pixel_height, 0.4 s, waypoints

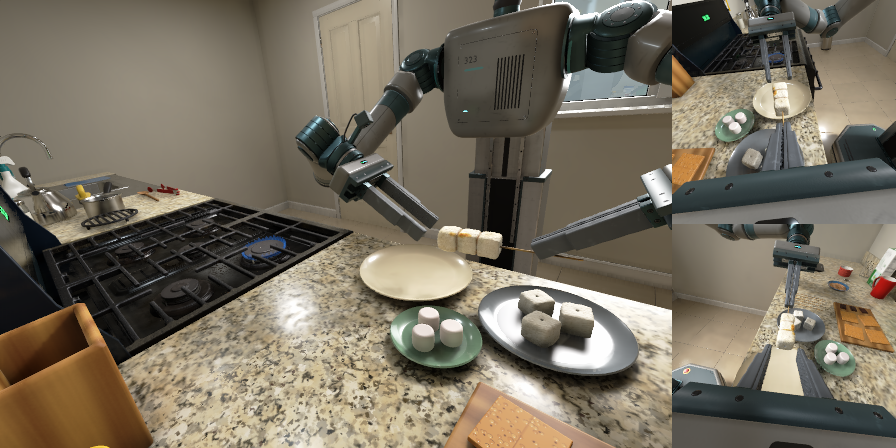R 127 207 483, 65 58 -49, -60 0 -80, 46. L 266 212 377, -65 57 50, 60 0 80, 2. Camera 308, -4 36 93, 99 11 0

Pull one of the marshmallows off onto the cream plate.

R435232091500500500500 L543245097500500500498
